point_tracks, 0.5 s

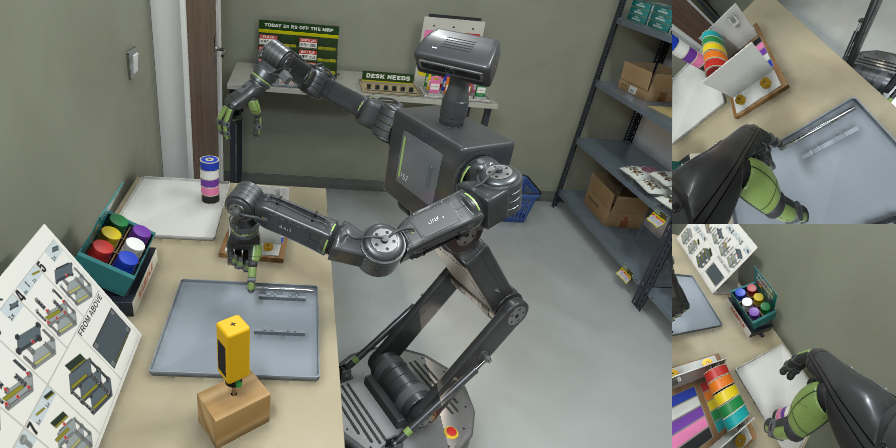R -252 -243 1429, -8 87 49, -88 17 -44, 64, tips 15 7 125, 23 86 126, 7 86 125, -10 41 65, -22 39 59. L -195 132 1226, -4 99 13, 16 13 -98, 62, tips 15 6 124, 15 -100 126, 6 -43 74, -10 -40 66, -21 -39 59. Base. Camera 1652, 9 -86 -50
0: (240.2, 87.7, 1.369)
1: (255.6, 130.7, 1.447)
2: (225.4, 133.7, 1.410)
3: (0.015, 0.007, 0.125)
4: (0.023, 0.086, 0.126)
5: (0.007, 0.086, 0.125)
6: (-0.010, 0.041, 0.065)
7: (-0.022, 0.039, 0.059)
10: (250.7, 228.9, 1.210)
11: (249.9, 285.1, 1.186)
12: (249.9, 276.5, 1.266)
13: (0.015, 0.006, 0.124)
14: (0.015, -0.100, 0.126)
15: (0.006, -0.043, 0.074)
16: (-0.010, -0.040, 0.066)
17: (-0.021, -0.039, 0.059)
base: (0.000, 0.000, 0.000)

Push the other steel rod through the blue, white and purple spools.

0: (240.2, 87.8, 1.369)
1: (255.6, 130.7, 1.447)
2: (225.3, 133.7, 1.410)
6: (-0.010, 0.041, 0.066)
10: (250.8, 232.9, 1.217)
11: (250.5, 288.8, 1.193)
12: (250.2, 280.1, 1.273)
14: (0.016, -0.099, 0.126)
15: (0.006, -0.044, 0.074)
17: (-0.021, -0.039, 0.060)
